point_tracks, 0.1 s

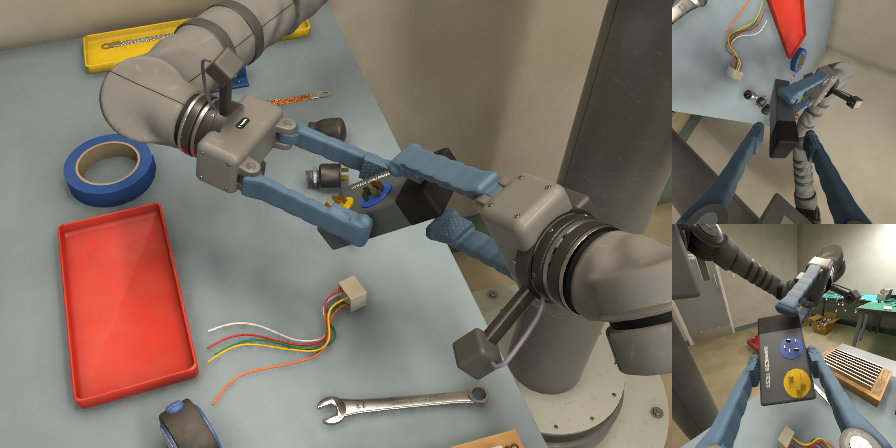R 33 -23 704, 90 40 -16, -40 61 -69, 69. L 82 -24 650, -48 -29 83, -47 -71 -52, 62. Camera 685, -2 -67 -74
0: (257.1, 149.4, 0.723)
1: (386.0, 172.4, 0.734)
2: (351.8, 227.6, 0.673)
10: (523.4, 237.6, 0.551)
11: (409.1, 159.5, 0.629)
12: (447.6, 228.0, 0.672)

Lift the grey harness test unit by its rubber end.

0: (257.1, 149.3, 0.723)
1: (382.8, 177.5, 0.728)
2: (355.6, 221.2, 0.679)
10: (523.6, 238.3, 0.551)
11: (419.1, 177.2, 0.639)
12: (438.8, 212.1, 0.661)
